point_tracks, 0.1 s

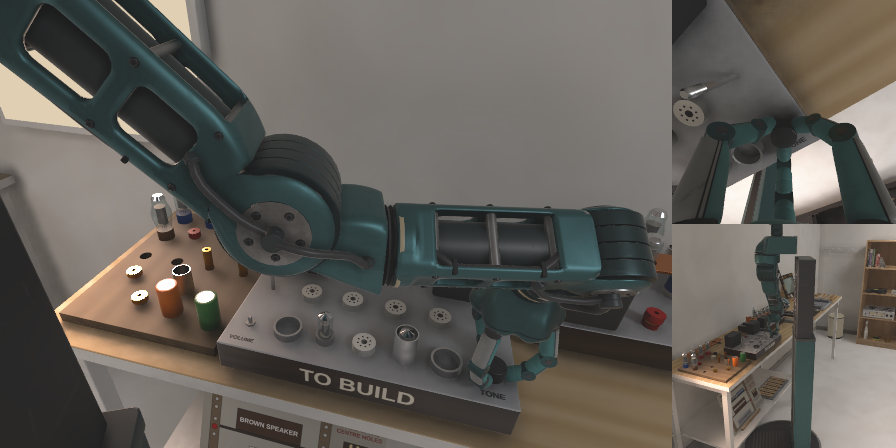R 203 183 514, -1 85 53, 18 52 -83, 22, tips 0 -19 151, 16 9 151, -18 10 151. Base. Camera 497, 2 -85 -52
0: (517.8, 295.4, 0.450)
1: (485.7, 353.2, 0.531)
2: (502.6, 380.4, 0.496)
3: (0.000, -0.019, 0.151)
4: (0.016, 0.009, 0.151)
5: (-0.018, 0.010, 0.151)
base: (0.000, 0.000, 0.000)

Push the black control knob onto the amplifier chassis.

0: (516.8, 299.4, 0.454)
1: (487.4, 360.8, 0.528)
2: (498.3, 378.5, 0.506)
3: (0.000, -0.006, 0.144)
4: (-0.001, -0.001, 0.141)
5: (0.001, -0.001, 0.141)
